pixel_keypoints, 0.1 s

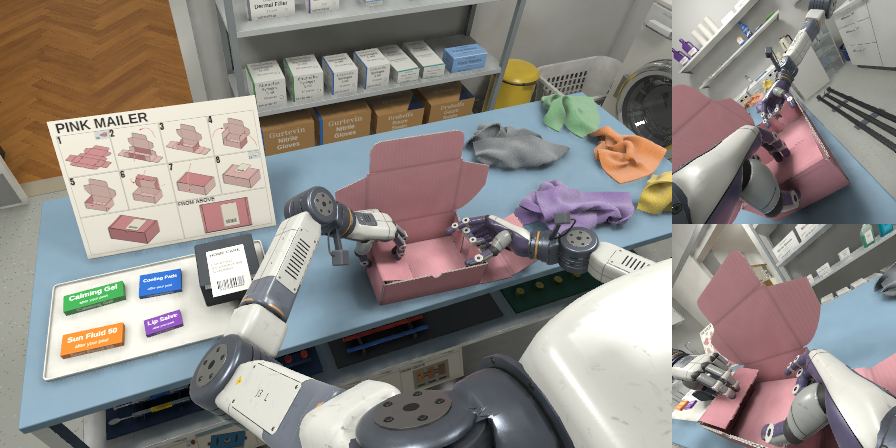R 264 45 999, -92 39 6, -26 -71 66, 52, tips 16 1 124, 15 92 125, 6 44 74, -10 41 66, -22 39 59. L 96 68 969, 20 61 77, -94 35 -4, 45, tips 15 -16 124, 24 -77 126, 6 -76 125, -10 -40 66, -21 -39 60. Base. Camera 833, 1 -68 -74

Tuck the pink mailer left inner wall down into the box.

R676501510632553507616514512t495501500i493504498m500500500r500500500l500500500 L537494504531556504559540503t501498499i500500500m500500500r500500500l500500500 B500500500
